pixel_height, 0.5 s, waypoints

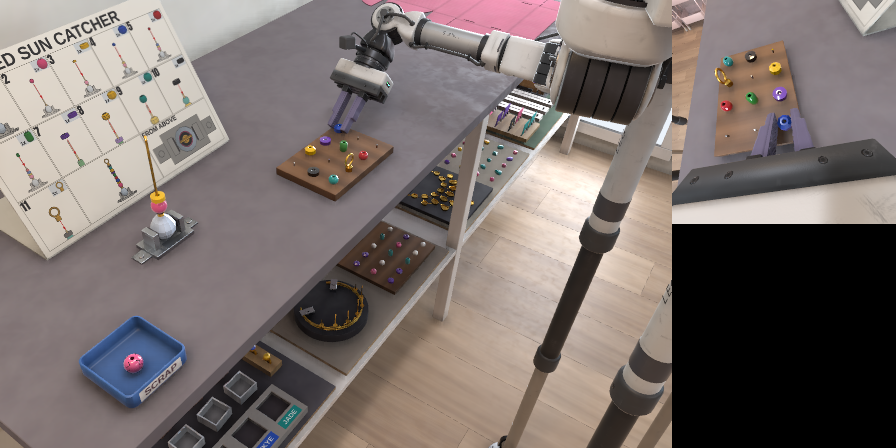R 24 662 1077, -43 67 -60, -81 1 59, 20. Camera 696, 2 65 76, 100 -3 0

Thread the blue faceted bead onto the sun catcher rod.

R334102088500500500480
